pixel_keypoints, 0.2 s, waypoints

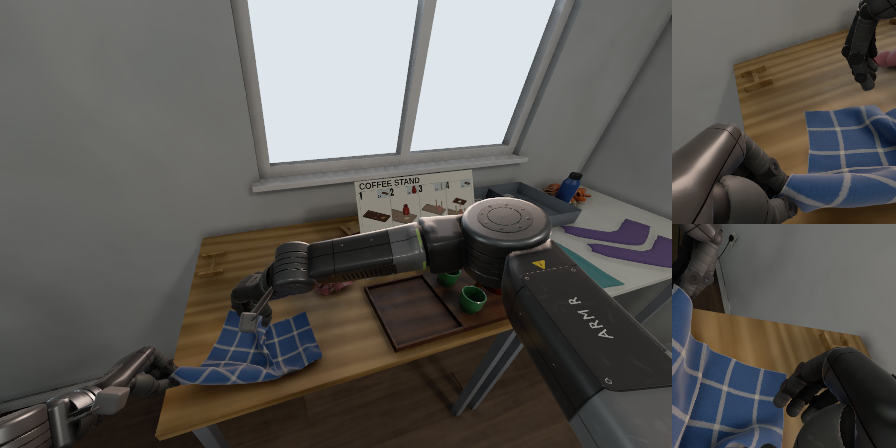R -177 207 552, -5 80 60, -91 -28 31, 32, tips 15 23 125, 21 71 125, 4 71 125, -13 70 122, -28 73 109. L -308 298 480, 35 62 70, 28 64 -71, 0, tips 13 -44 124, 22 -50 125, 3 -49 125, -12 -47 122, -28 -49 109. Base. Camera 1352, 1 -83 -55

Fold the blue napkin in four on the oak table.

R400574543421632540400624528t500500500i500500500m500500500r500500500l499501501 L280708500t506473486i498518491m502508496r500500500l500500500 B500500500
